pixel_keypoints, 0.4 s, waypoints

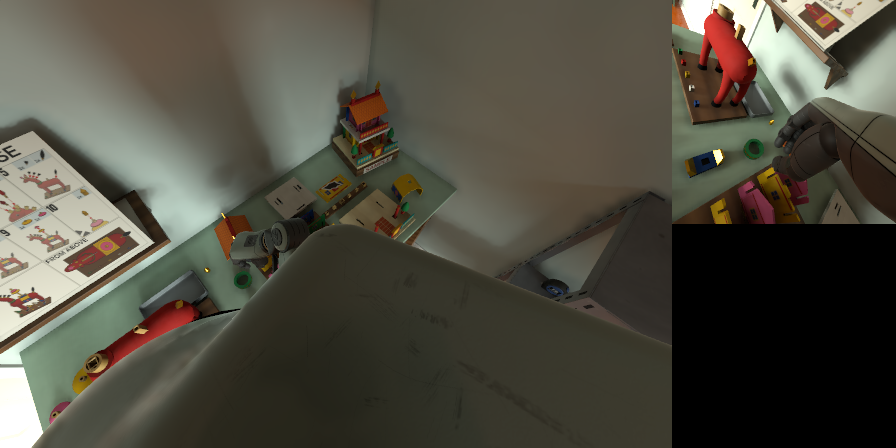R -252 120 776, -11 46 88, -98 -21 -1, 14, tips 20 39 148, 31 72 150, 8 72 150, -13 48 80. Base. Head -66 61. Camera 909, 0 -49 -87

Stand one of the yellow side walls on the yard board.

R430542483441567484433556494t500501500i500499500r500500500
